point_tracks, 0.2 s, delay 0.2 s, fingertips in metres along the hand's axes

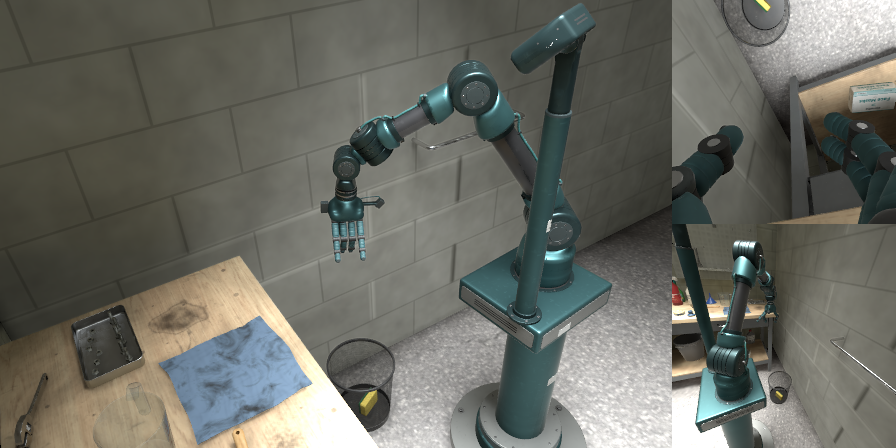R 25 44 1521, -2 83 56, 15 56 -82, 62, tips 0 -42 145, 35 102 130, 12 38 146, -12 38 146, -35 100 131. Camera 1826, -7 -83 -56
0: (344.6, 203.0, 1.453)
1: (341.3, 230.1, 1.554)
2: (345.9, 246.8, 1.487)
3 thumb: (0.000, -0.042, 0.145)
4 index: (0.035, 0.102, 0.130)
5 middle: (0.012, 0.038, 0.146)
6 ring: (-0.012, 0.038, 0.146)
7 little: (-0.035, 0.100, 0.131)

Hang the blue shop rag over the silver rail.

0: (333.9, 195.5, 1.339)
1: (329.0, 226.0, 1.438)
2: (336.3, 243.2, 1.372)
3 thumb: (0.000, -0.042, 0.144)
4 index: (0.035, 0.103, 0.129)
5 middle: (0.012, 0.039, 0.147)
6 ring: (-0.012, 0.039, 0.146)
7 little: (-0.035, 0.104, 0.128)
